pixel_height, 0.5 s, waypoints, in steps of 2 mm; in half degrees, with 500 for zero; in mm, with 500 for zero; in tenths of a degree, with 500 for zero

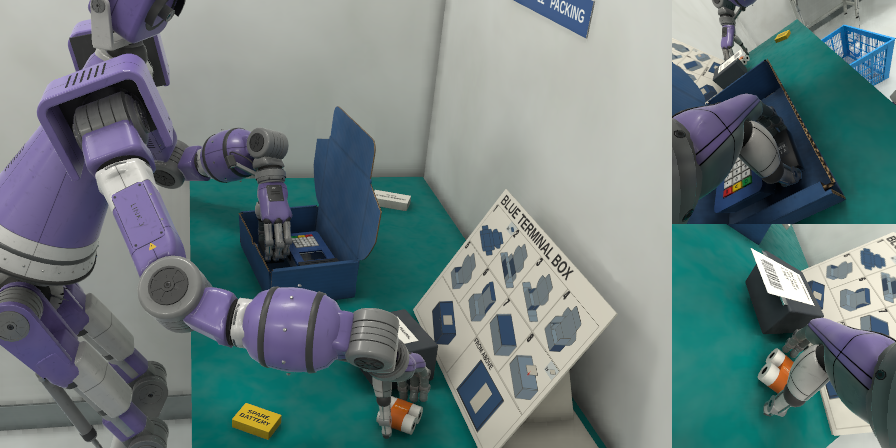R 148 803 958, 15 99 -7, 41 0 91, 80, tips 15 -1 125, 21 94 126, 4 95 125, -12 95 121. L -100 794 1461, -5 100 -1, -33 0 95, 59, tips 15 -10 124, 21 -84 125, 4 -85 125, -12 -85 122. Base. Camera 1646, 3 45 89, 100 -6 0

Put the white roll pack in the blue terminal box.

R396411420500500500501t500500500i500500500m500500500r500500500 L265247425500500500485t500482498i500510499m500506499r500503500
